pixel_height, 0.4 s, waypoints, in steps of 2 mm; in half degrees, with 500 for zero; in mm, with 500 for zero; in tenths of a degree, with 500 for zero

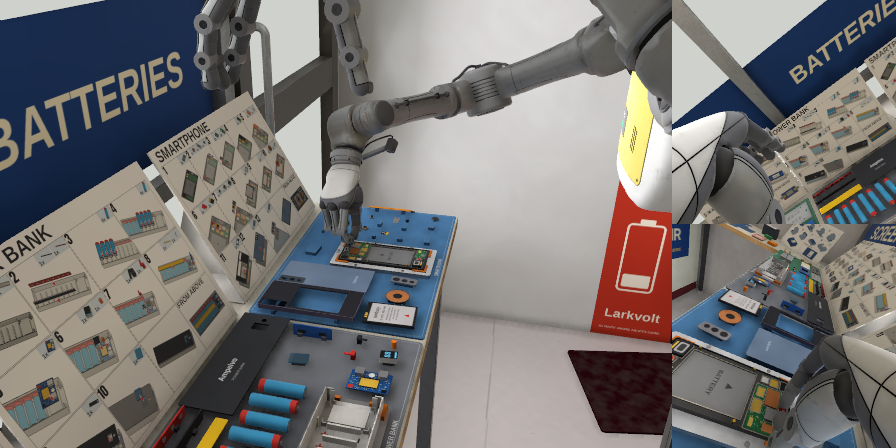R 26 573 1127, 15 98 -10, -41 -3 -91, 0, tips 18 39 122, 19 62 124, 7 47 74, -10 44 66. L -37 118 541, 0 100 0, 96 0 -27, 104, tips 9 10 133, 25 -112 135, 6 -113 135, -11 -113 131. Base. Camera 1464, 0 43 90, 100 1 0

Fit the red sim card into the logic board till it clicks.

R362248442500496500501t500501500i500498499m500500500r500500500 L292073673 B500500500
